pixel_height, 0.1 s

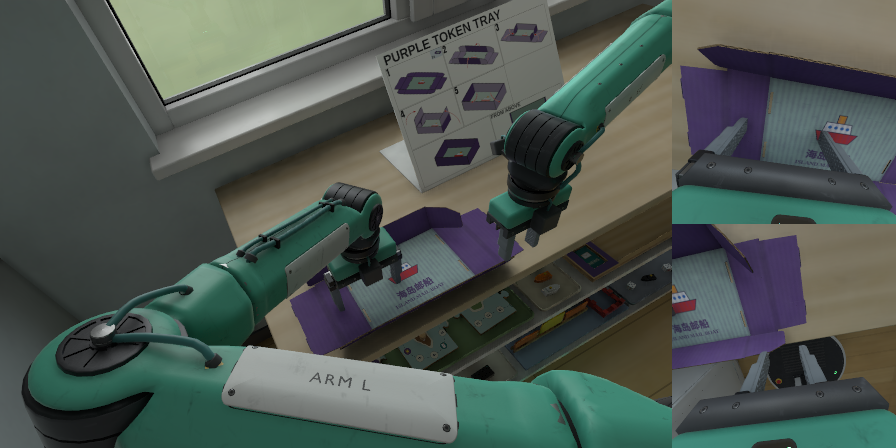R 205 563 436, -1 100 0, 91 0 42, 44. L -55 619 417, -1 100 1, 91 0 41, 104. Base. Camera 633, -13 72 68, 98 18 0

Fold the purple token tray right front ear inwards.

R522257051500500499500 L368292006498501501501 B500500500
